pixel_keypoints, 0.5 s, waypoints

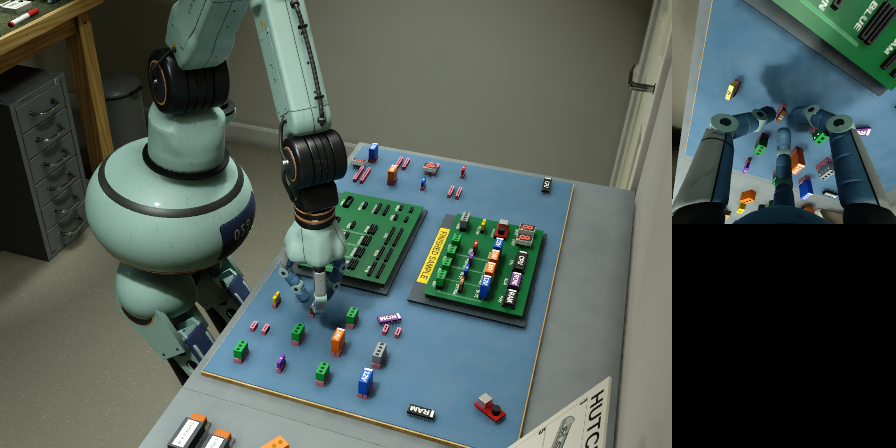R -31 116 1212, 0 82 57, 94 20 -29, 22, tips 0 -19 146, 16 9 146, -16 9 146. Base. Camera 1684, 1 -83 -56

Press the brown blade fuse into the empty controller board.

R478523505471612503487618507t500509500i493496500m507497500 B500500500
